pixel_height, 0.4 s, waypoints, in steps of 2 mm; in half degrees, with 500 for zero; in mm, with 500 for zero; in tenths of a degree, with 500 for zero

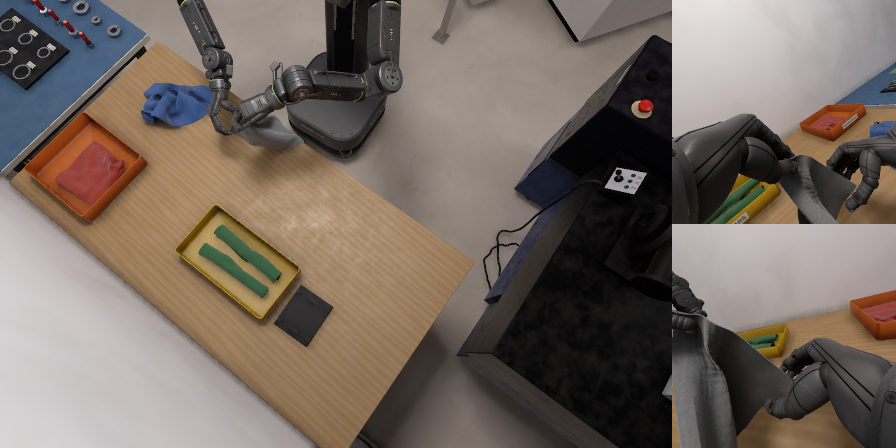R -317 1149 649, 60 53 -60, -71 0 -71, 32, tips 13 15 105, 17 60 106, 3 59 105, -11 60 102, -23 62 92. L -269 1039 621, -52 85 4, 73 42 54, 0, tips 14 -31 105, 17 -43 106, 4 -40 106, -10 -38 102, -23 -70 92. Base. Camera 2095, 0 96 28, 100 0 0

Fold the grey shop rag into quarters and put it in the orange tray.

R233127473500500500484t500509500i501490500m500492500r500492500l500492500 L240116528t504463477i498523488m501512493r500500500 B500500500
